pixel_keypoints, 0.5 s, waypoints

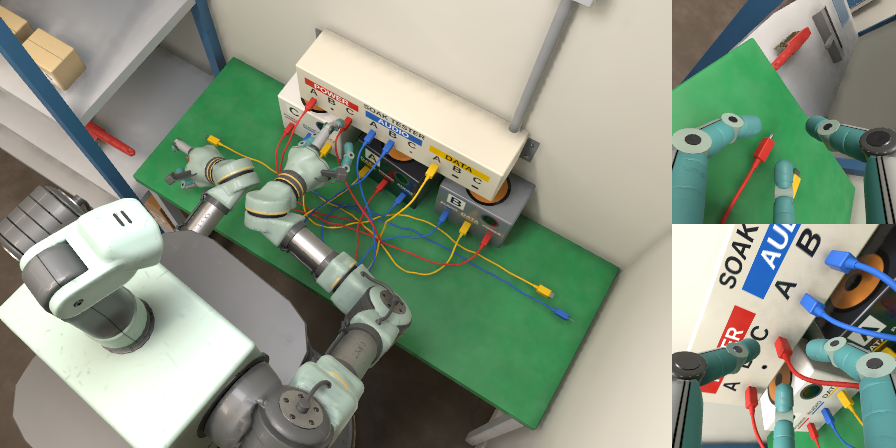R 1 -176 1308, 53 -65 55, -13 58 80, 46, tips 0 -32 147, 27 15 147, -26 15 147. L -345 -151 1489, -62 -25 75, -47 -64 -60, 45, tips 0 30 146, 27 -15 147, -26 -15 146. Base. Camera 1372, -3 -38 -93

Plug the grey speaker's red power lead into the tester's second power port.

R487484465529417468522446465t500501500i500501500m500500500 L390413515351392509371421512t500500500i500500500m500500500 B500500500
